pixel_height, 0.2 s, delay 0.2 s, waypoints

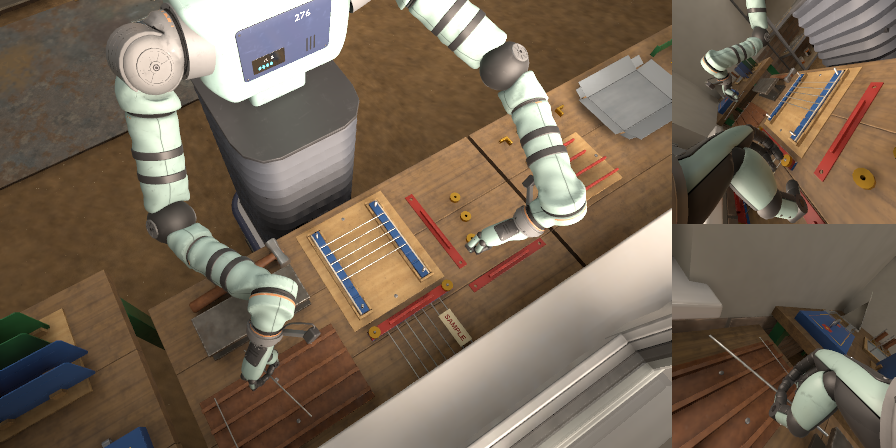R -132 906 106, 15 98 -12, -63 0 -77, 0, tips 15 33 90, 16 43 91, 6 37 53. L 320 903 372, 0 100 0, 94 0 33, 19, tips 14 -17 91, 14 -61 92, 5 -36 62. Base. Camera 1001, 0 90 43, 100 0 0

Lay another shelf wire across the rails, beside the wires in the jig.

R294348095500466499500t502517488i504484487m500500500 L482246098500500500499t500501500i500500500m500500500 B500500500
